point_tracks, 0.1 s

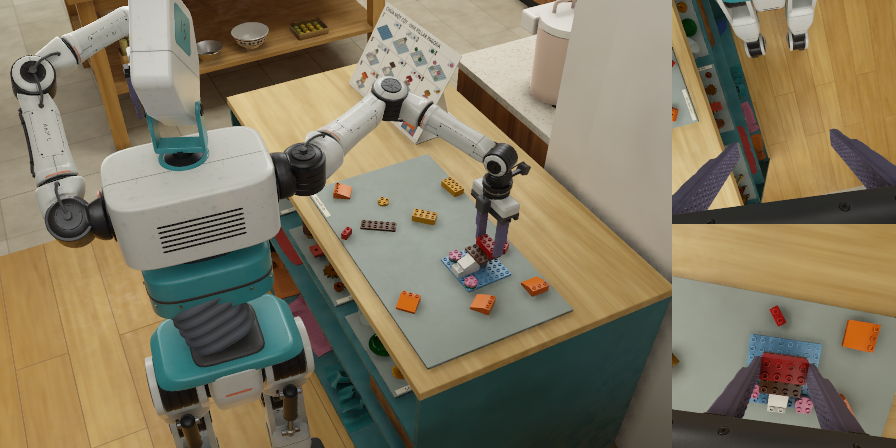R 382 47 1857, 4 74 67, 44 59 -68, 62. L -413 -288 1833, 3 74 67, -95 23 -21, 128. Base. Camera 2165, -3 -75 -67
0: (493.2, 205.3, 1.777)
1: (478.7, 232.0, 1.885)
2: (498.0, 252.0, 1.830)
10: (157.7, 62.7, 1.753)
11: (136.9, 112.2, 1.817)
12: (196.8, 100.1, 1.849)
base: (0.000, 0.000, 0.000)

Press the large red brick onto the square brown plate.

0: (492.6, 209.7, 1.787)
1: (478.9, 237.1, 1.892)
2: (495.8, 254.9, 1.842)
10: (158.8, 62.5, 1.754)
11: (137.8, 111.9, 1.818)
12: (197.8, 100.0, 1.850)
